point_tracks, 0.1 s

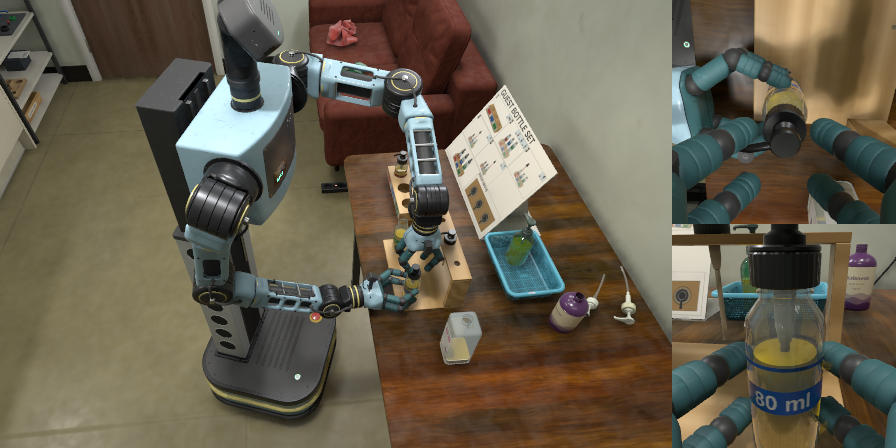R 196 171 1289, 97 -13 18, 22 73 -65, 34, tips 19 -24 130, 19 26 131, -19 26 131, -19 -25 131. L 202 95 1202, -1 66 75, 99 -11 10, 28, tips 18 22 131, 19 -22 131, -19 -22 131, -19 22 131. Base. Camera 1132, 0 -66 -75
0: (365.2, 294.0, 1.268)
1: (405.3, 278.7, 1.306)
2: (411.7, 295.2, 1.272)
3: (0.019, -0.024, 0.130)
4: (0.019, 0.026, 0.131)
5: (-0.019, 0.026, 0.131)
6: (-0.019, -0.025, 0.131)
10: (422.8, 229.9, 1.112)
11: (425.3, 260.1, 1.204)
12: (406.5, 262.4, 1.199)
13: (0.018, 0.022, 0.131)
14: (0.019, -0.022, 0.131)
15: (-0.019, -0.022, 0.131)
16: (-0.019, 0.022, 0.131)
base: (0.000, 0.000, 0.000)

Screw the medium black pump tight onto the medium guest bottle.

0: (365.1, 294.1, 1.268)
1: (406.1, 280.9, 1.302)
2: (410.8, 292.9, 1.277)
3: (0.019, 0.003, 0.118)
4: (0.019, -0.017, 0.107)
5: (-0.019, -0.017, 0.106)
6: (-0.019, 0.017, 0.107)
10: (422.8, 229.8, 1.112)
11: (425.2, 259.7, 1.206)
12: (406.5, 262.6, 1.199)
14: (0.019, -0.023, 0.131)
16: (-0.019, 0.023, 0.131)
